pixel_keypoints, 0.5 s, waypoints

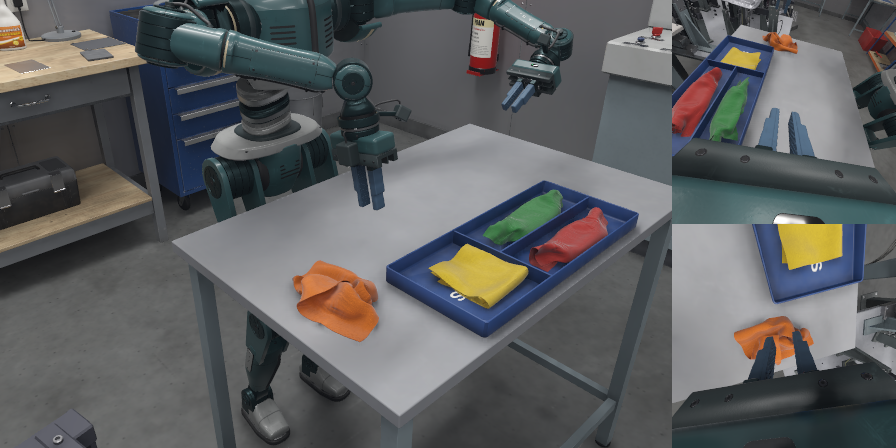R 60 -41 1055, 16 91 39, 66 19 -73, 25. L 398 -270 1393, -62 74 -27, -68 -33 65, 15. Base. Camera 665, -2 -87 -49

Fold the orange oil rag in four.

R465404405474488437492503438 L701269500667319500680324500 B500500500
